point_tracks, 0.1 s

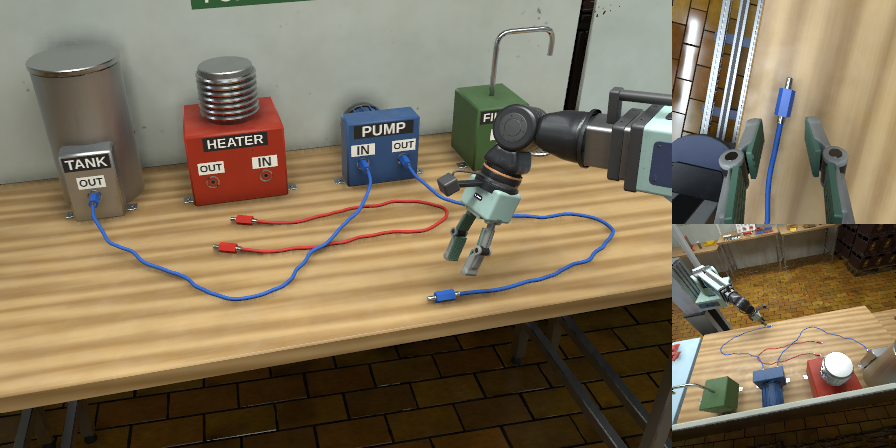R 205 57 1054, -33 88 34, -44 -46 77, 36. Base. Camera 684, -2 -85 -53
0: (491.9, 191.9, 1.013)
1: (471.8, 267.2, 1.032)
2: (451.2, 249.6, 1.075)
base: (0.000, 0.000, 0.000)

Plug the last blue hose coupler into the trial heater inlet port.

0: (490.8, 194.1, 1.013)
1: (470.8, 269.5, 1.032)
2: (450.0, 251.8, 1.076)
